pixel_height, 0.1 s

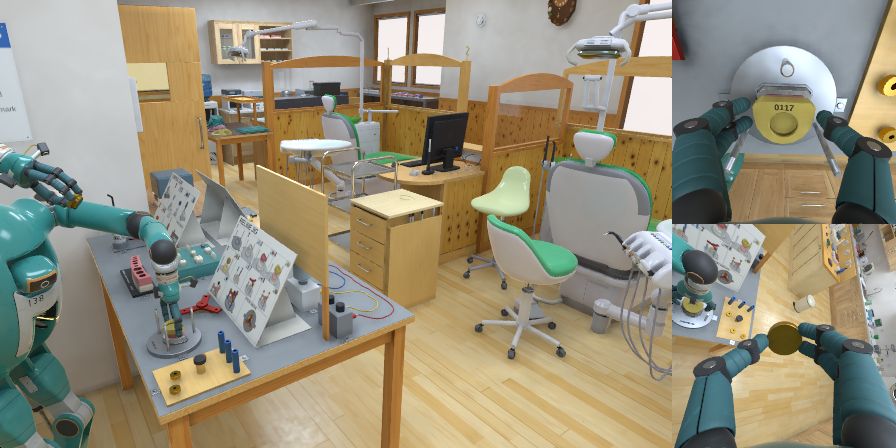R -595 299 984, 83 56 1, 47 -69 -54, 31, tips 0 -25 145, 12 23 146, -12 23 146. L -481 747 1170, 1 100 0, 54 0 -84, 73, tips 0 46 145, 12 -44 147, -12 -44 147. Base. Camera 801, 0 35 94, 100 1 0

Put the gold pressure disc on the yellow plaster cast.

R071198499499499500485t500512496i500492498m500493498 L173321061500500500501t500501500i500499500m500499500 B500500500
